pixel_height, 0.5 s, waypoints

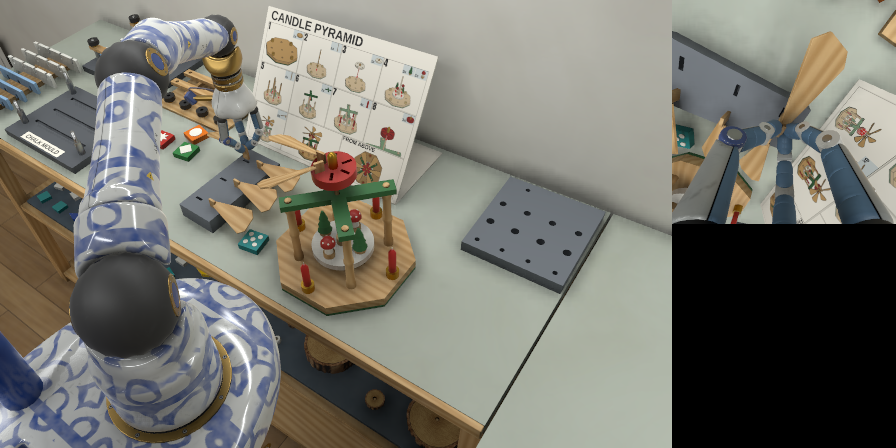R -257 799 1009, 2 100 -2, 64 0 77, 2, tips 0 -11 146, 5 6 146, -7 5 145. Base. Camera 879, -6 72 69, 100 8 0

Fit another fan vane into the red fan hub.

R272129140501528500498t500512494i487489490m513492491 B500500500
